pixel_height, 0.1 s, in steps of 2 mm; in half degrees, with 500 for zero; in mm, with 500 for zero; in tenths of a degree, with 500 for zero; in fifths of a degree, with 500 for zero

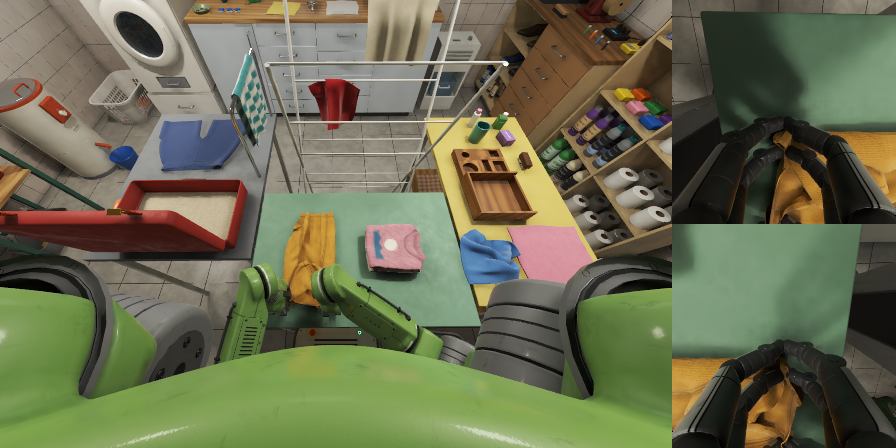R -12 762 118, 0 100 0, 0 0 -100, 0, tips 19 -5 147, 18 5 147, -18 10 146, -18 -7 144. L -176 762 120, 0 100 1, 0 -1 100, 0, tips 18 4 147, 18 -5 147, -18 -7 145, -18 9 144. Base. Head 0 62. Camera 1597, 0 88 47, 100 0 0

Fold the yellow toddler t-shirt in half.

R332301417500500500500t500527483i500462473m500466478r500531481 L281300417500500500500t500475484i500537474m500532479r500469481 B500500500
